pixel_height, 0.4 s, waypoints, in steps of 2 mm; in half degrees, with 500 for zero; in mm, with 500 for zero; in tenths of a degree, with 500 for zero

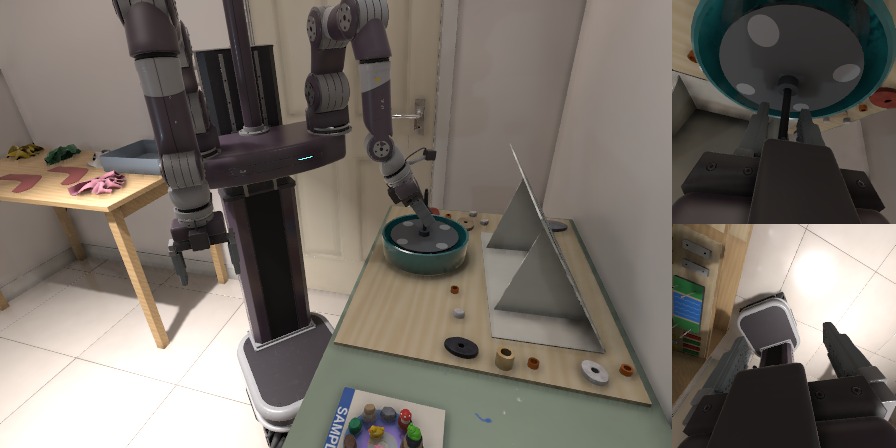R -286 432 636, 0 100 0, -96 0 -29, 94. L 203 444 852, 53 85 -2, 4 0 100, 38. Base. Camera 1367, -3 47 88, 100 6 0

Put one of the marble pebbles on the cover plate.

R210271467500500500500 L432181505501491500503 B500500500
